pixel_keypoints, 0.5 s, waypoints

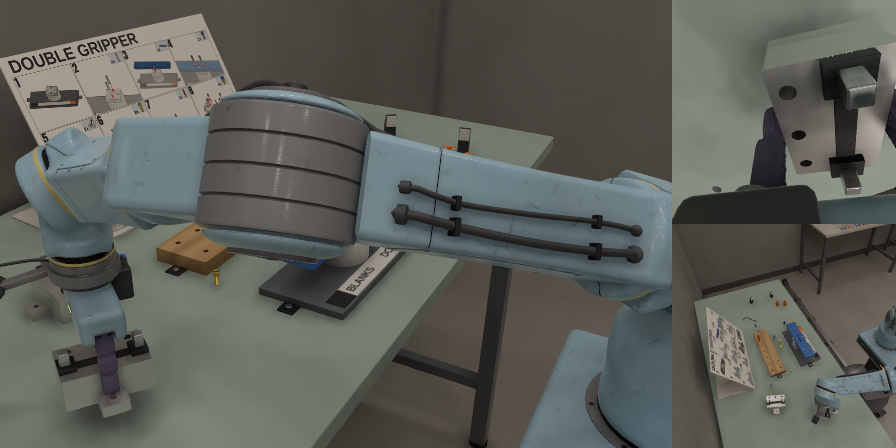R -255 131 797, -2 89 45, 46 41 -79, 58. Base. Camera 549, 2 -89 -45

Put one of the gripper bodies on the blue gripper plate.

R392404638401521625391562635 B500500500
